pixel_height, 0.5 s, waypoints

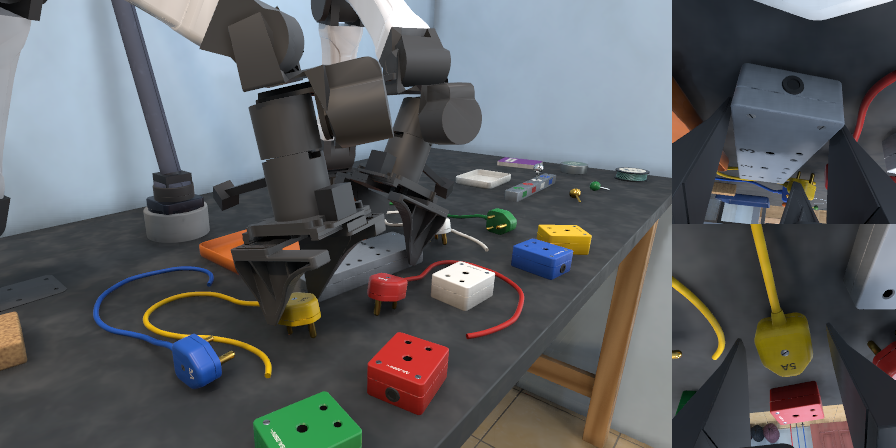R -46 225 421, 20 97 -13, 59 -1 80, 62. L 80 239 600, -35 90 -28, 63 0 -78, 75. Camera 259, 0 32 95, 100 0 0

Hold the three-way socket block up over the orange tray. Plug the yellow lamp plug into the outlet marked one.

R291303030500500501483 L392248019500500500476
